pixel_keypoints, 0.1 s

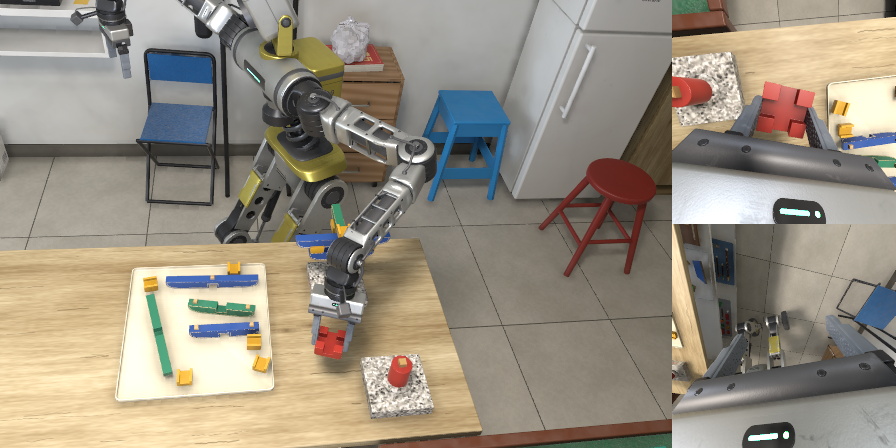R -588 -437 1628, -10 72 69, -53 -62 57, 110. L -11 251 1282, -15 90 40, -98 -20 7, 57. Base. Camera 1204, 10 -72 -69

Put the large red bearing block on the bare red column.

R277196500 L526601493504672490535676496 B500500500
